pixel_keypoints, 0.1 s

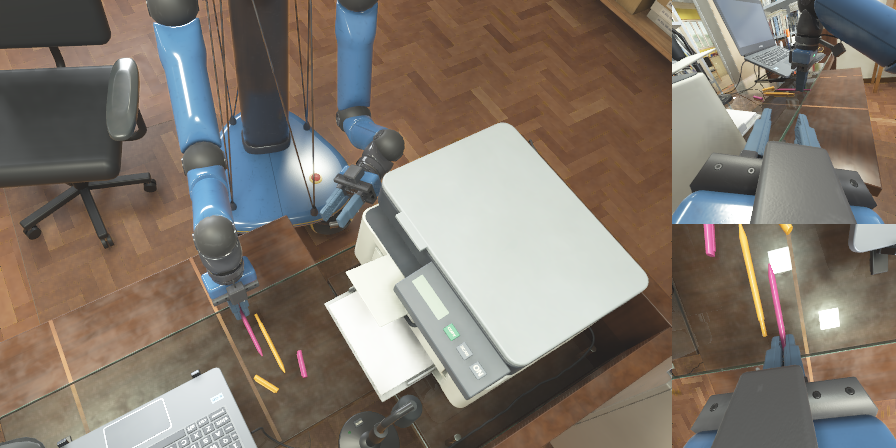R -198 177 1105, 7 70 72, -87 39 -30, 7. L -4 -16 1156, -56 74 -37, -77 -30 56, 36. Camera 1077, 7 -50 -87

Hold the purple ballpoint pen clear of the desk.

R391563489409618486400624487 L527429500
